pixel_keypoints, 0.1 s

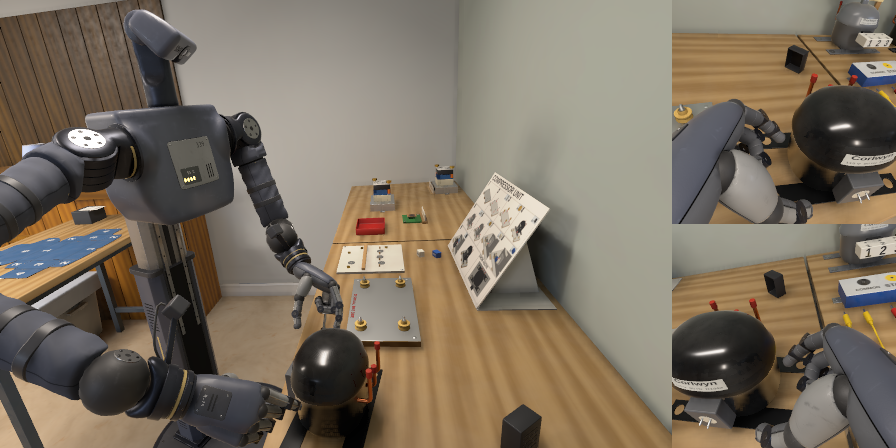R -97 268 560, 36 44 82, 90 7 -43, 44, tips 15 6 124, 15 87 125, 6 43 74, -10 40 66, -22 39 60. L -38 201 743, -6 90 -43, -98 2 18, 44, tips 15 -6 125, 15 -87 125, 6 -44 74, -10 -40 66, -21 -39 60. Base. Camera 538, -8 -94 -32

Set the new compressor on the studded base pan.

R413770500441765499473781502t500500500i500500500m500500500r500500499l500500500 L498575489477660489511661487t500500500i500500500m500500500r499500500l500500500 B500500500
